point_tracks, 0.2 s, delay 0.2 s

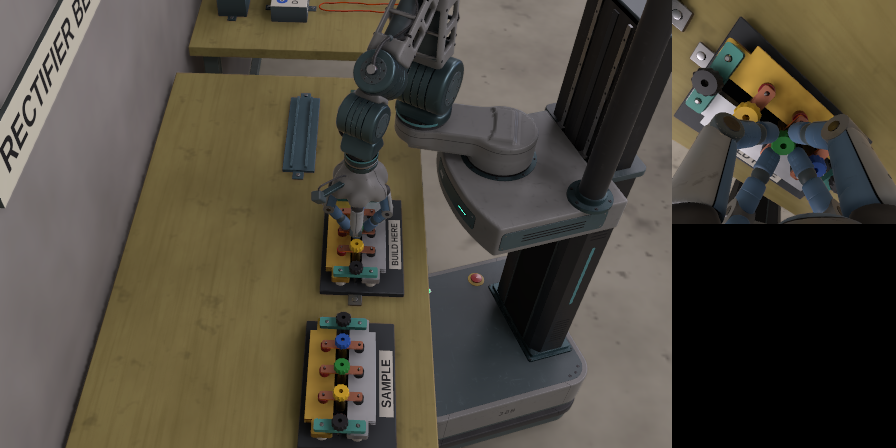R 41 -2 1414, -2 66 75, 9 -75 66, 21, tips 0 -21 156, 20 0 158, 0 19 157, -20 0 158. Base. Camera 1122, 1 -67 -75
0: (358.9, 177.5, 1.324)
1: (355.5, 229.8, 1.400)
2: (357.1, 213.9, 1.427)
3: (0.000, -0.021, 0.156)
4: (0.020, 0.000, 0.158)
5: (0.000, 0.019, 0.157)
6: (-0.020, 0.000, 0.158)
base: (0.000, 0.000, 0.000)

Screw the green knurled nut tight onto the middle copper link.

0: (358.8, 169.7, 1.309)
1: (355.6, 223.1, 1.385)
2: (357.6, 207.1, 1.412)
4: (0.020, 0.000, 0.157)
5: (0.000, 0.019, 0.156)
6: (-0.020, 0.000, 0.157)
